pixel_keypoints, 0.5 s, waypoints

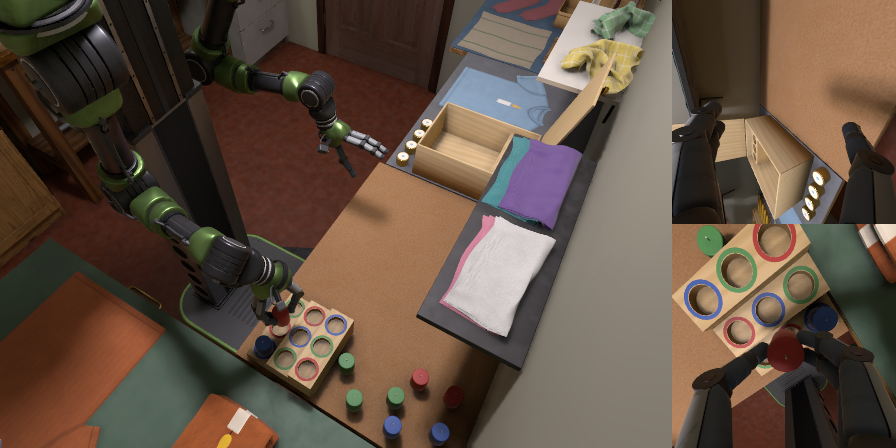R -126 203 1054, 10 72 68, -89 38 -26, 30, tips 0 -24 145, 12 22 147, -12 24 147. L 81 -166 1245, 72 66 18, -46 27 84, 126, tips 0 75 145, 12 -75 147, -12 -74 147. Base. Camera 1909, -1 -59 -81

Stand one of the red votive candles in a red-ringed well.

R431592538448635533435645537t500511497i500492498m500490498 L497362501516422500543392500t500500500i500500500m500500499
